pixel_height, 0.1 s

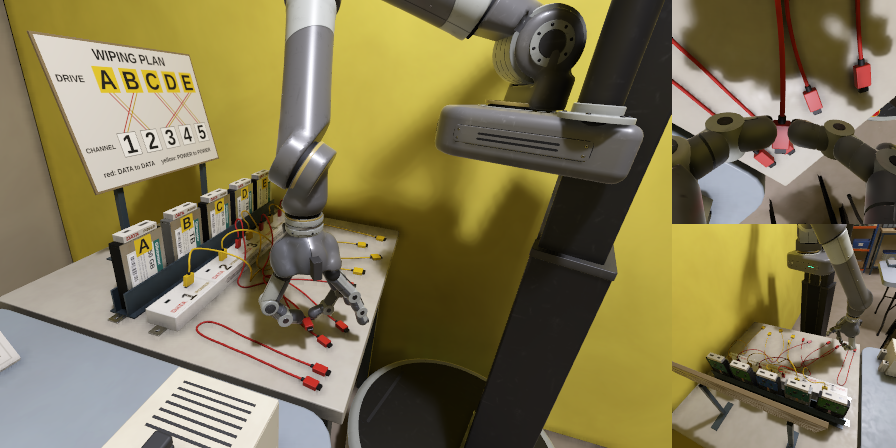R -23 390 482, 6 100 2, 92 -6 38, 7, tips 0 -18 158, 30 97 176, 0 13 159, -30 96 176. Base. Camera 454, 3 39 92, 100 -8 0

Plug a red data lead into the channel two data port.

R304316065500503500493t500511493i500498501m500483490r500500500 B500500500
